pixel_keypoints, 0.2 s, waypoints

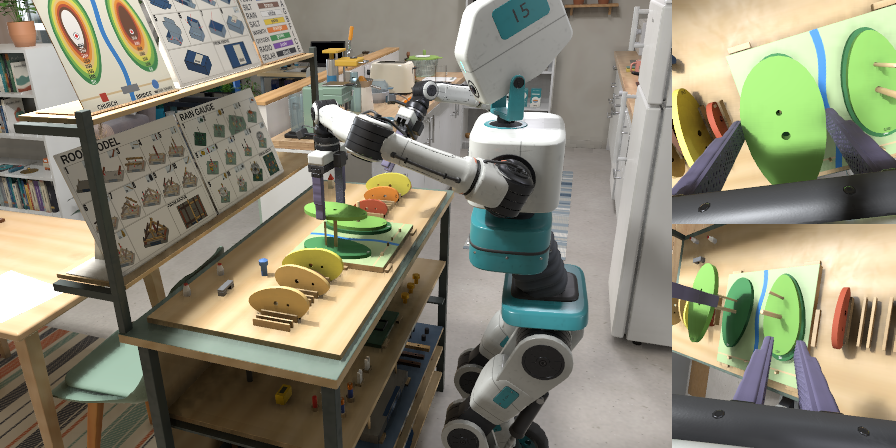R 156 -177 1796, -45 89 -10, 31 26 91, 26. L -13 -43 1600, 5 92 39, 48 -37 80, 98. Base. Camera 1574, -4 -93 -38

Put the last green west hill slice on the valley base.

R571356516553407526556412526 L492414501503469497484488502 B500500500
